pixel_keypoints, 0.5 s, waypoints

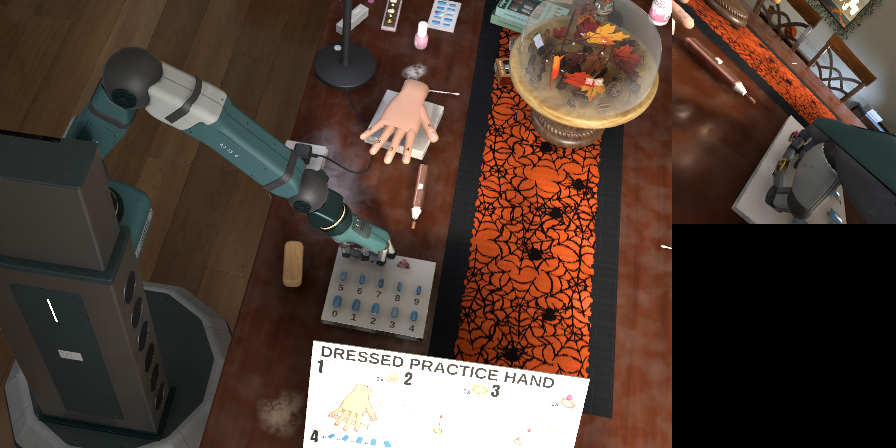R 59 70 1914, -2 58 81, 98 17 -10, 9, tips 17 29 106, 18 63 107, 6 43 69. Base. Camera 1615, 2 -58 -81

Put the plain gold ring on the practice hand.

R532495496524548496536551497t500501499i500498499m500500500 B500500500
